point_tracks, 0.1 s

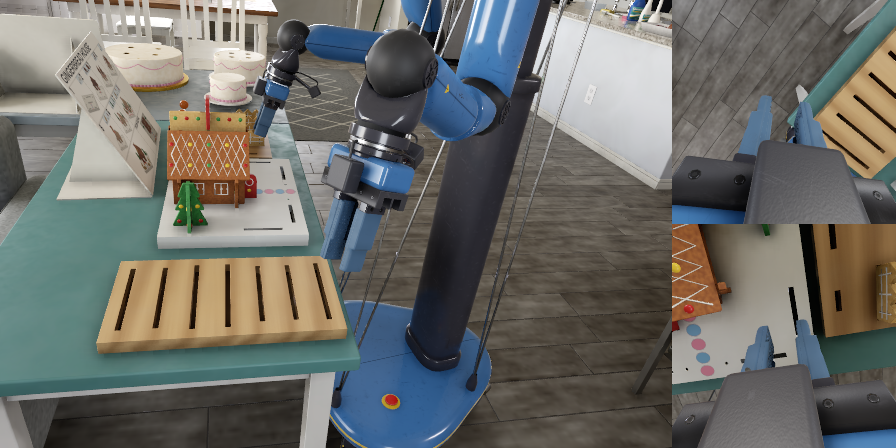R -180 -229 1215, -39 82 41, -19 -51 84, 26. L 8 37 600, -28 93 22, -63 -35 69, 26. Base. Camera 549, 9 -86 -50
0: (277.1, 80.4, 1.166)
1: (260.5, 130.8, 1.196)
2: (259.3, 124.1, 1.234)
10: (371.8, 156.3, 0.573)
11: (329.7, 246.4, 0.616)
12: (354.6, 261.8, 0.584)
base: (0.000, 0.000, 0.000)

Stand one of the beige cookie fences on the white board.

0: (266.1, 74.7, 1.207)
1: (256.3, 125.1, 1.243)
2: (255.2, 118.7, 1.281)
10: (371.1, 156.4, 0.573)
11: (329.1, 246.4, 0.616)
12: (354.0, 261.8, 0.584)
